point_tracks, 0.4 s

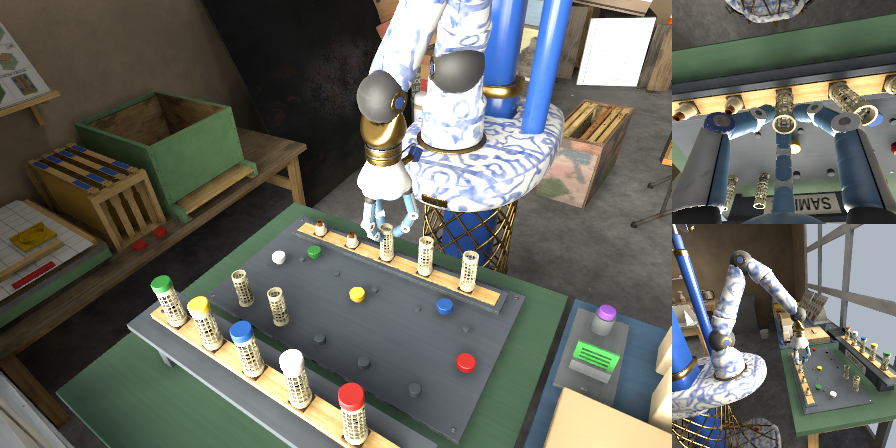R 92 9 780, 10 78 62, 29 57 -77, 22, tips 0 -19 146, 17 10 146, -16 9 147. Base. Camera 566, -9 -79 -60
0: (383.2, 172.2, 0.706)
1: (380.7, 221.4, 0.796)
2: (389.3, 234.5, 0.764)
3: (0.000, -0.019, 0.146)
4: (0.017, 0.010, 0.146)
5: (-0.016, 0.009, 0.147)
base: (0.000, 0.000, 0.000)

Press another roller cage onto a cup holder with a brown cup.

0: (383.3, 166.5, 0.701)
1: (378.5, 214.5, 0.798)
2: (391.1, 233.1, 0.751)
3: (0.000, -0.027, 0.146)
4: (0.026, 0.014, 0.146)
5: (-0.025, 0.014, 0.146)
